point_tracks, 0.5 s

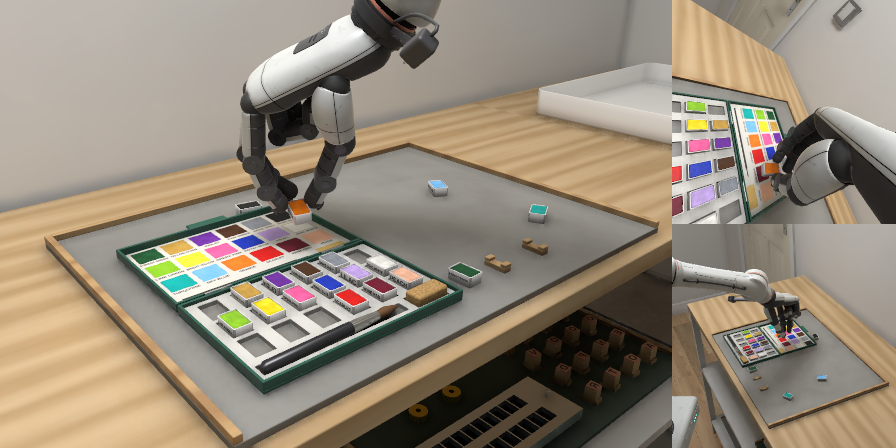R -40 -35 720, -1 81 58, -99 -9 12, 11, tips 21 51 176, 34 86 178, 9 81 177, -14 59 84, -31 58 76. Base. Camera 339, -1 -91 -41
0: (295.0, 87.9, 0.650)
1: (312.1, 191.9, 0.718)
2: (283.8, 189.4, 0.722)
3: (0.021, 0.051, 0.176)
4: (0.034, 0.086, 0.178)
5: (0.009, 0.081, 0.177)
6: (-0.014, 0.059, 0.084)
7: (-0.031, 0.058, 0.076)
base: (0.000, 0.000, 0.000)

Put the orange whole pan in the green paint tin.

0: (323.6, 137.6, 0.531)
1: (321.6, 245.3, 0.612)
2: (300.3, 246.5, 0.608)
3: (0.023, 0.055, 0.175)
4: (0.033, 0.082, 0.177)
7: (-0.030, 0.058, 0.076)
